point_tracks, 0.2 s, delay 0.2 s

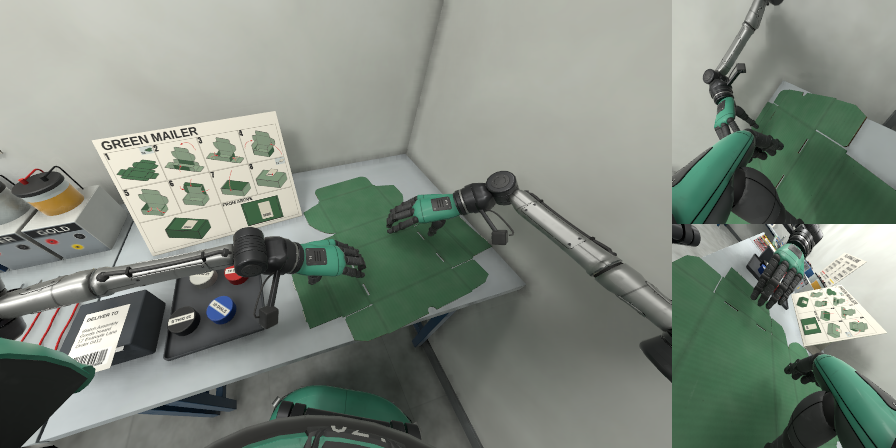R 203 18 606, -19 46 87, -98 -11 -15, 96, tips 15 -12 123, 21 106 124, 4 106 125, -13 107 122, -28 104 102. L 0 121 518, 18 44 88, -97 21 10, 96, tips 15 12 123, 21 -106 124, 4 -106 125, -13 -107 122, -28 -104 102. Base. Head 8 42. Camera 510, -2 -67 -75
0: (435.9, 206.7, 0.502)
1: (429.9, 232.1, 0.615)
2: (390.0, 227.4, 0.597)
3: (0.015, -0.012, 0.123)
4: (0.021, 0.106, 0.124)
5: (0.004, 0.106, 0.125)
6: (-0.013, 0.107, 0.122)
7: (-0.028, 0.104, 0.102)
10: (323.1, 260.4, 0.412)
11: (310.9, 280.2, 0.523)
12: (359.7, 270.8, 0.512)
13: (0.015, 0.012, 0.123)
14: (0.021, -0.106, 0.124)
15: (0.004, -0.106, 0.125)
16: (-0.013, -0.107, 0.122)
17: (-0.028, -0.104, 0.102)
base: (0.000, 0.000, 0.000)
head: (0.140, 0.734)

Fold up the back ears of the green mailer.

0: (432.5, 214.5, 0.518)
1: (427.4, 237.7, 0.631)
2: (388.4, 233.5, 0.614)
10: (323.6, 267.2, 0.429)
11: (311.7, 284.8, 0.541)
12: (358.9, 275.8, 0.529)
